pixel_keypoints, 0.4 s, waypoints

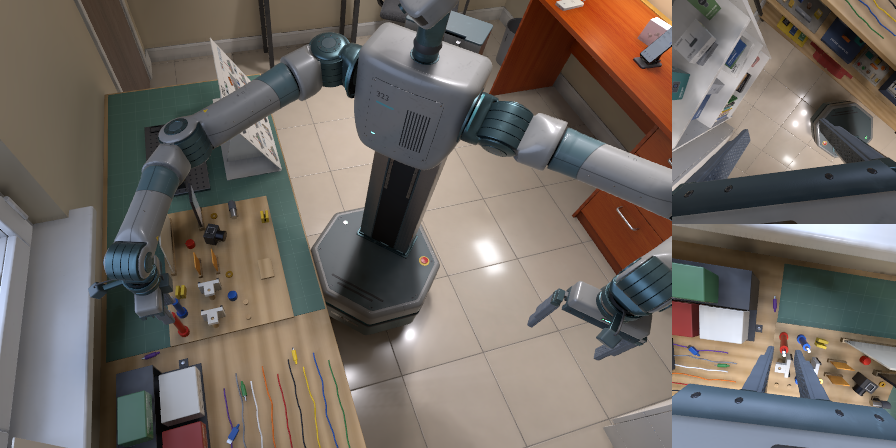R -407 210 1025, -5 54 84, -26 -82 51, 38. L 478 233 878, -5 54 84, -87 -43 22, 128. Base. Camera 1928, 5 -54 -84

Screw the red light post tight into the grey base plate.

R329622585343663577342632575 L760635500693640500763692500 B500500500
